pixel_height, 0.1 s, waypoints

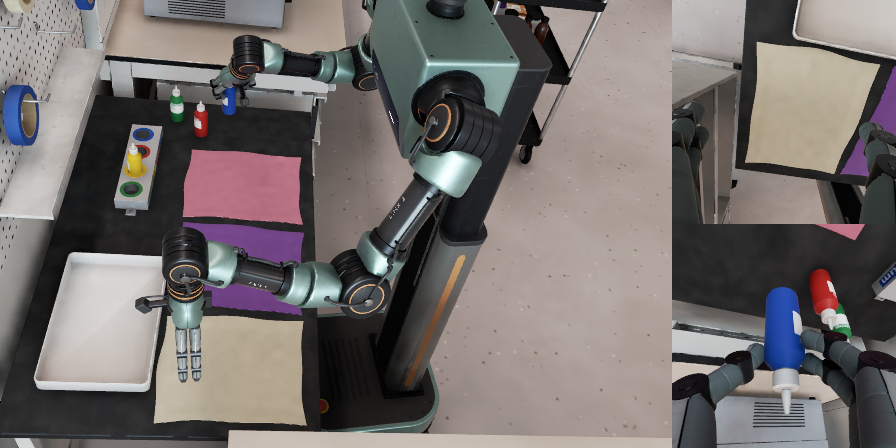R -129 1109 1462, -21 84 50, -91 1 -40, 28, tips 0 -24 145, 12 21 146, -12 22 147. L -123 1079 680, 0 100 0, -17 0 98, 126, tips 0 75 145, 12 -74 147, -12 -74 147. Base. Camera 1288, 10 73 67, 99 -14 0

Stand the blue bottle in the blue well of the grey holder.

R207091179500499501485t500511496i500493498m500490497 L188337210 B500500500
